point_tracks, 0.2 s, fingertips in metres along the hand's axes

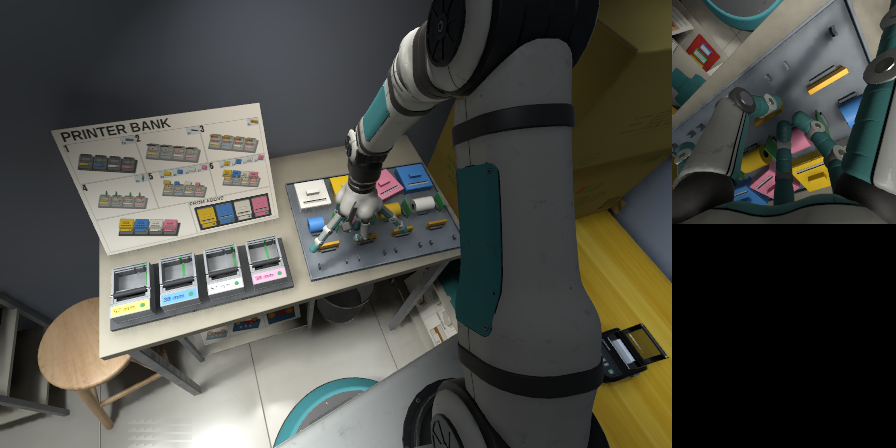R 45 18 867, -6 67 74, -30 -72 63, 20, tips 0 -18 147, 113 -37 129, 10 14 146, -11 15 147, -113 -37 129. Base. Camera 815, 10 -55 -83
0: (359.0, 194.2, 0.779)
1: (356.4, 236.4, 0.855)
2: (350.9, 224.4, 0.880)
3 thumb: (0.000, -0.018, 0.147)
4 index: (0.113, -0.037, 0.129)
5 middle: (0.010, 0.014, 0.146)
6 ring: (-0.011, 0.015, 0.147)
7 little: (-0.113, -0.037, 0.129)
base: (0.000, 0.000, 0.000)

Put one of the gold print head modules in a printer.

0: (382.0, 190.4, 0.790)
1: (376.7, 231.2, 0.869)
2: (370.8, 219.2, 0.893)
4 index: (0.113, -0.036, 0.129)
5 middle: (0.010, 0.014, 0.147)
